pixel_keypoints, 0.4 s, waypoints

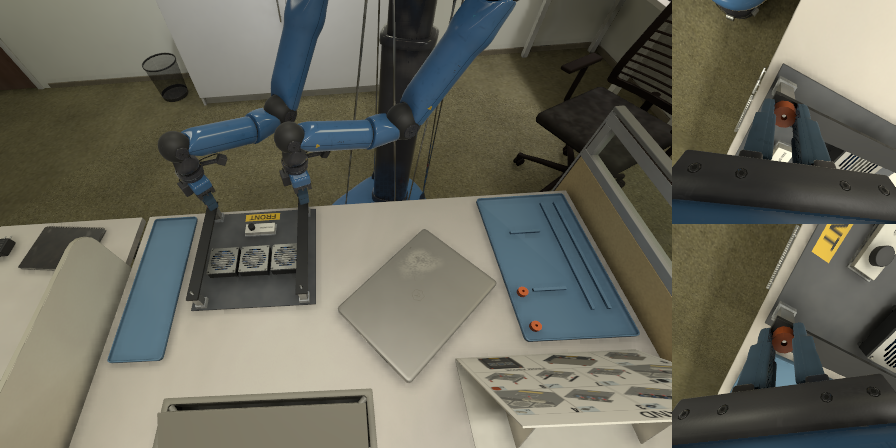R -379 -64 985, 6 56 83, 67 59 -45, 22. L -100 -83 976, 6 57 82, 34 77 -55, 22. Base. Camera 1598, -6 -56 -83

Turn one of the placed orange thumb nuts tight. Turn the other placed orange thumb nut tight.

R357426500375463496373471504 L460415500464461507468454493 B500500500
